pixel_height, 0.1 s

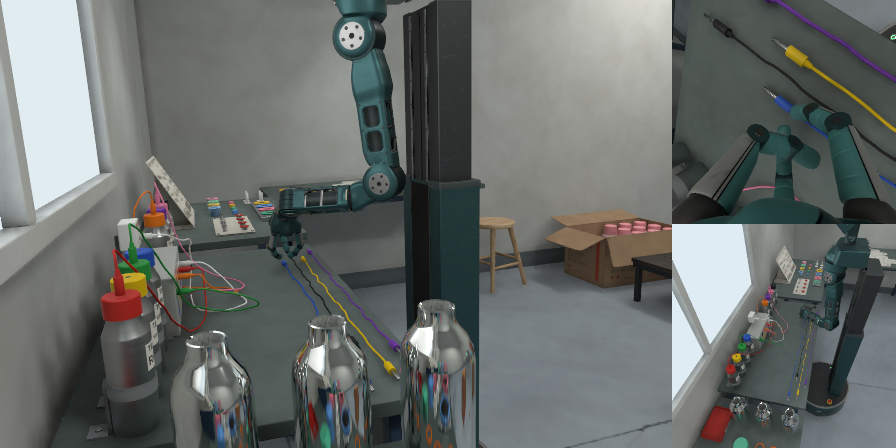R -175 399 1580, -12 89 44, 25 45 -86, 27, tips 0 30 107, 15 9 153, -16 9 153. Base. Camera 447, -1 20 98, 100 5 0

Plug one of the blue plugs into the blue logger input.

R283255034500499500501t500500500i501500500m500500500 B500500500
